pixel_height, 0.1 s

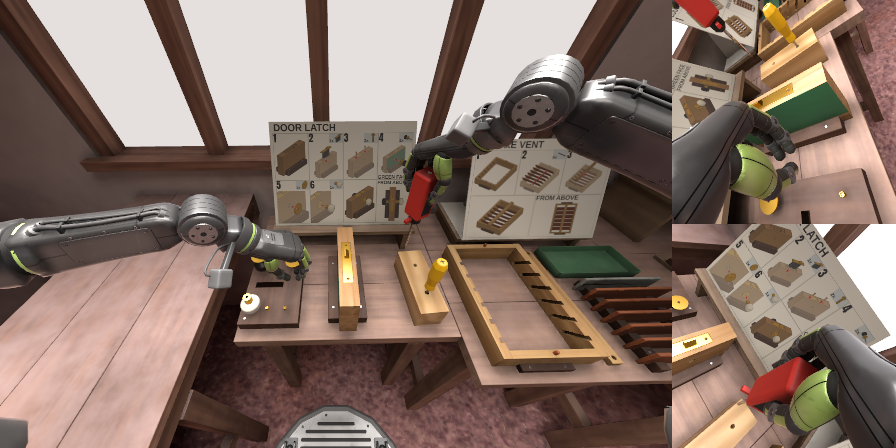R 174 268 379, 0 100 0, -51 0 86, 36, tips 15 20 124, 21 71 126, 4 72 126, -12 71 122, -28 67 109. L -100 432 286, 2 100 4, -95 3 -30, 9, tips 16 -37 122, 23 -61 124, 6 -60 124, -10 -40 65, -21 -39 58. Base. Head 0 43. Camera 591, 0 69 72, 100 0 0

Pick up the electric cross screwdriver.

R420190324500500500485t501528492i499483496m500491498r500495499l500500500 L281288126498493502496t500494498i500503499m500503499r500499498l500500499 B500500500
